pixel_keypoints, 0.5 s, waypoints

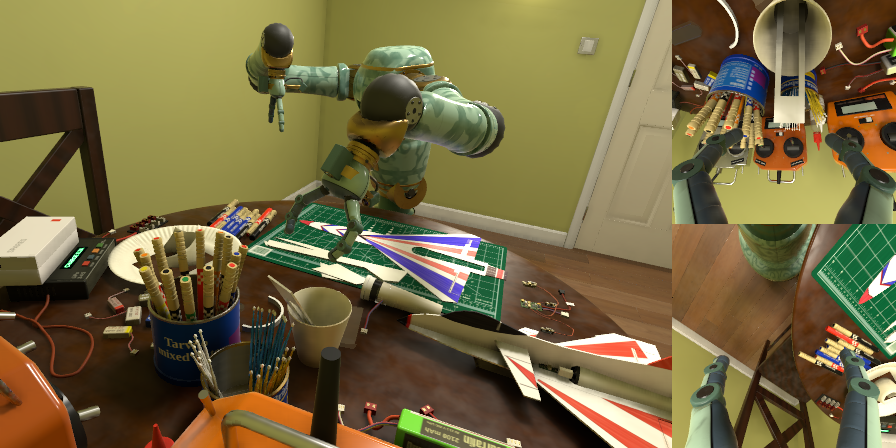R -136 -228 940, -8 91 40, 37 40 -84, 83, tips 0 -50 96, 0 49 97. L -28 18 441, -51 86 -8, 68 34 -65, 62, tips 0 37 93, 0 -36 93. Camera 358, 8 -91 -40

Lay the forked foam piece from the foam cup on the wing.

R441265500434342500445356500 L523428510485586529451552493t500487494i500517492
